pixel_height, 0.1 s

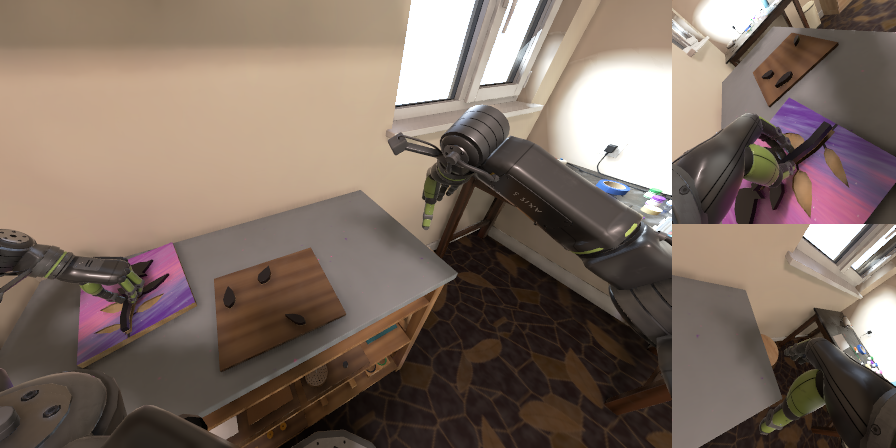R 211 302 420, 0 100 0, 33 0 94, 96, tips 15 -12 123, 21 106 124, 4 106 125, -13 107 122, -28 104 102. L -521 500 314, 0 100 1, -94 0 -35, 8, tips 15 -33 124, 24 -57 126, 6 -56 126, -10 -43 56, -22 -41 51. Base. Camera 548, 0 64 77, 100 0 0

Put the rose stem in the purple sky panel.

R426208246500500500500 L127297047500501500492t501486496i499507498m500507497r500500500l500500500 B500500500
